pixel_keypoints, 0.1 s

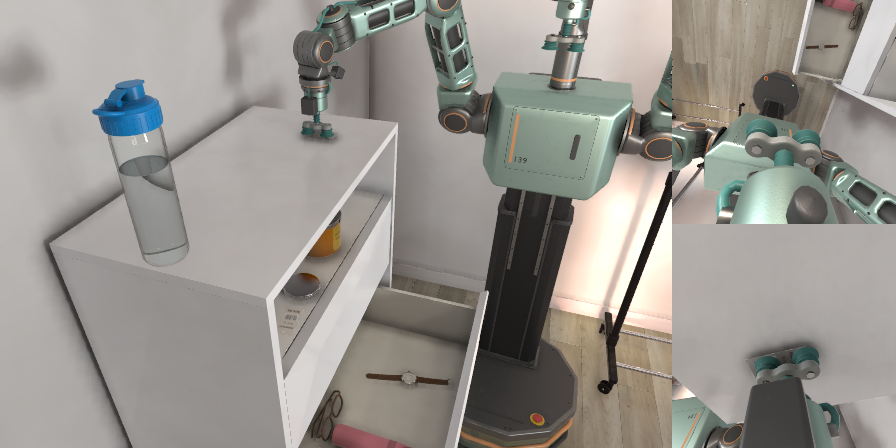R -43 -209 1167, 2 84 54, -93 -18 31, 0. L 453 -349 1008, 3 84 54, -91 -20 36, 40. Camera 1794, -3 -84 -54

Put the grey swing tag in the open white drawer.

R481275489487354489480353489 L739144500708237500740240500
